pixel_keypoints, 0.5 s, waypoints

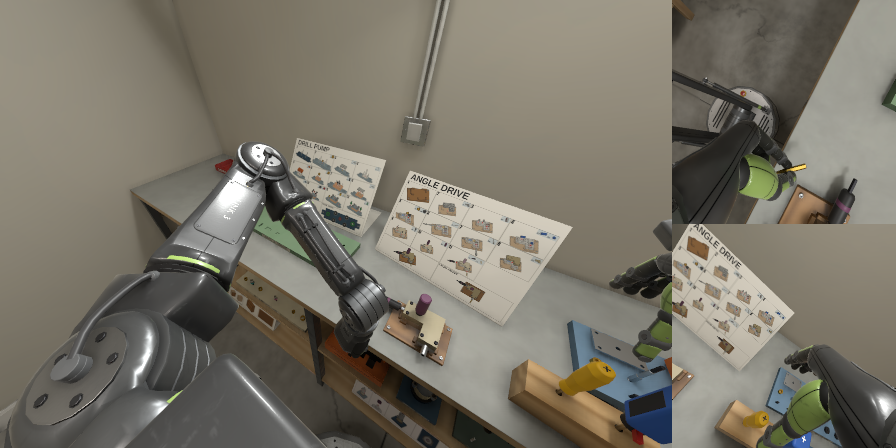R 408 123 308, 0 77 64, 58 -52 62, 96, tips 15 -12 123, 21 106 124, 4 106 125, -13 107 122, -28 104 102. L 71 247 552, 54 27 80, 68 -70 -22, 0, tips 16 -37 124, 16 -53 125, 6 -45 63, -10 -43 56, -22 -42 51. Base. Head 36 40. Camera 607, 0 -77 -64

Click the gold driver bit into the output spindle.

Rt500500500 L529692470570693407563692427t501491497i501509497m500501500r500501500l501501501 B500500500 E501500
